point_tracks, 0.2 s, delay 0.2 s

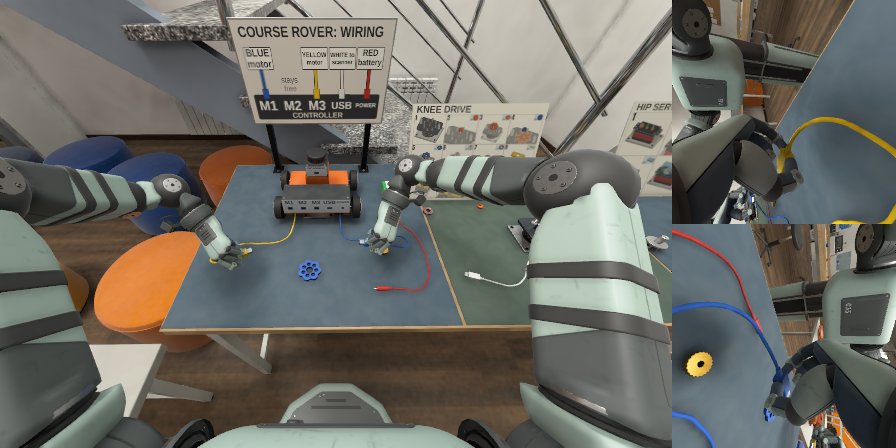R 86 52 575, -49 54 68, -7 75 -65, 5, tips 15 26 90, 15 51 92, 5 37 57, -9 34 51. L -231 78 551, 44 41 80, -43 -68 59, 5, tips 15 -26 90, 16 -52 91, 5 -37 57, -9 -34 51. Base. Head 0 49. Camera 546, 0 -66 -75
0: (401.8, 216.9, 0.493)
1: (368.8, 239.5, 0.583)
2: (369.1, 247.6, 0.567)
3: (0.015, 0.026, 0.090)
4: (0.015, 0.051, 0.092)
5: (0.005, 0.037, 0.057)
6: (-0.009, 0.034, 0.051)
10: (193.4, 237.7, 0.455)
11: (238.8, 251.3, 0.559)
12: (240.8, 259.3, 0.544)
13: (0.015, -0.026, 0.090)
14: (0.016, -0.052, 0.091)
15: (0.005, -0.037, 0.057)
16: (-0.009, -0.034, 0.051)
base: (0.000, 0.000, 0.000)
head: (0.000, 0.850)

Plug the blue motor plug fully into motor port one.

0: (386.0, 190.8, 0.477)
1: (357.6, 213.7, 0.577)
2: (354.7, 219.0, 0.565)
3: (0.015, 0.035, 0.087)
4: (0.016, 0.043, 0.087)
5: (0.005, 0.037, 0.054)
6: (-0.009, 0.034, 0.049)
10: (185.0, 213.3, 0.418)
11: (226.8, 226.8, 0.534)
12: (232.7, 230.3, 0.527)
13: (0.016, -0.034, 0.086)
14: (0.016, -0.044, 0.087)
15: (0.005, -0.037, 0.055)
16: (-0.009, -0.035, 0.049)
